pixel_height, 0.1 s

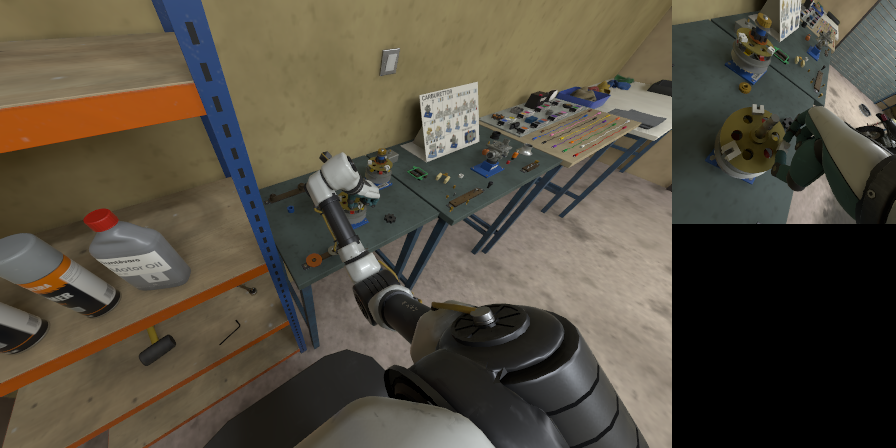R 87 509 551, -4 100 7, 84 0 55, 6, tips 19 31 107, 18 60 108, 7 45 63, -10 43 56, -22 42 51. Base. Head -31 46. Camera 611, 1 73 68, 100 -1 0

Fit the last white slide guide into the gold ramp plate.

R359206099500500500494t501522487i505478485m500500500r500500500l501500500 B500500500
